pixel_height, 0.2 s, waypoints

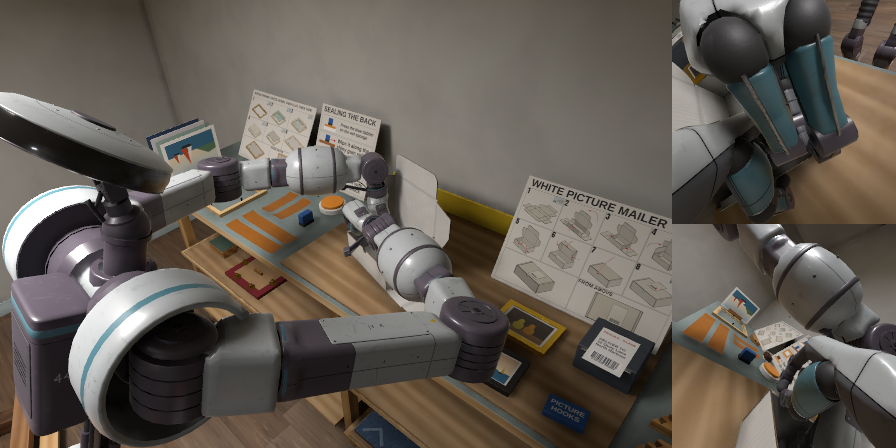R -18 840 1191, -6 82 56, -34 -55 76, 0, tips 20 59 148, 31 68 147, 7 46 88. L 38 916 1222, -17 91 37, -39 -41 83, 5, tips 23 -37 135, 28 -69 132, 8 -55 82. Base. Camera 938, -5 57 82, 100 9 0

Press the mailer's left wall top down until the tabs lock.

R355228092498500500500t512513495i499483492m500500500 L373241014502500501495t502494497i499496503m500500500 B500500500
